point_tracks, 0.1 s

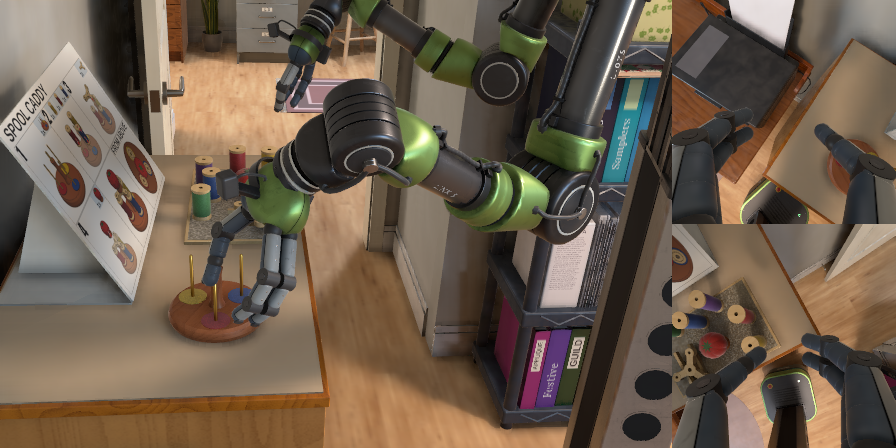R -99 -239 1498, -38 80 47, 30 -37 88, 38, tips 0 -28 145, 12 27 146, -12 27 146. L -114 74 845, -45 88 15, -58 -41 70, 67, tips 0 43 145, 12 -42 146, -12 -42 146. Base. Camera 1629, 5 -88 -47
0: (306.3, 43.3, 1.442)
1: (278.6, 103.0, 1.473)
2: (289.3, 96.0, 1.524)
3: (0.000, -0.028, 0.145)
4: (0.012, 0.027, 0.146)
5: (-0.012, 0.027, 0.146)
10: (278.2, 193.1, 0.827)
11: (211.4, 272.4, 0.875)
12: (250.5, 310.3, 0.814)
13: (0.000, 0.043, 0.145)
14: (0.012, -0.042, 0.146)
15: (-0.012, -0.042, 0.146)
base: (0.000, 0.000, 0.000)

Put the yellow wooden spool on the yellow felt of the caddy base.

0: (307.1, 42.7, 1.446)
1: (279.3, 102.3, 1.476)
2: (290.0, 95.4, 1.528)
10: (279.5, 190.1, 0.830)
11: (212.7, 269.4, 0.878)
12: (251.8, 306.8, 0.816)
14: (0.012, -0.041, 0.146)
15: (-0.012, -0.041, 0.146)
base: (0.003, 0.017, 0.000)
